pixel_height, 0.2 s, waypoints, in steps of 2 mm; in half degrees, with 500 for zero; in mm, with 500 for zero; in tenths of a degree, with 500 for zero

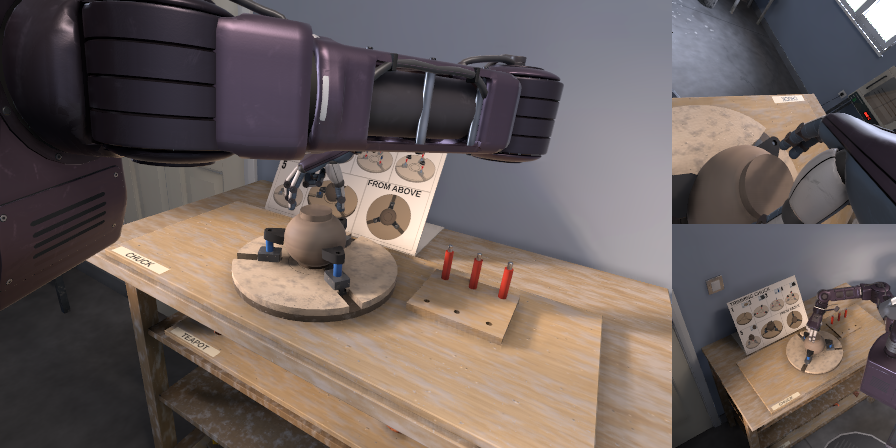R -21 249 658, 0 100 4, -100 -1 5, 71, tips 12 -2 105, 20 81 106, 5 81 105, -9 34 55, -18 32 49. Base. Camera 1239, 2 40 92, 100 -5 0

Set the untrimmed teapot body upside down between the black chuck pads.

R301192504499504501501t500500500i500500500m500500500r500500501l500500500 B500500500
